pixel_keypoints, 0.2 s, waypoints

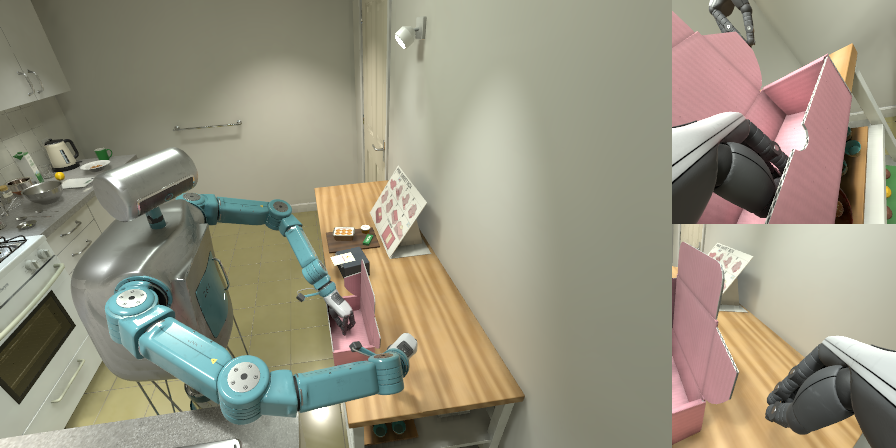R 160 349 889, -6 55 84, 76 -52 39, 0, tips 15 39 124, 21 51 126, 4 50 125. L 29 360 1129, 15 90 40, -77 -15 63, 0, tips 15 -46 118, 24 -52 126, 4 -44 123. Base. Camera 911, -6 -85 -52

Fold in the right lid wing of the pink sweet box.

R567659538555679535560673534t500501500i500500500m500500500 L502616507505657507510660507t496504501i501496500m498493505 B500500500
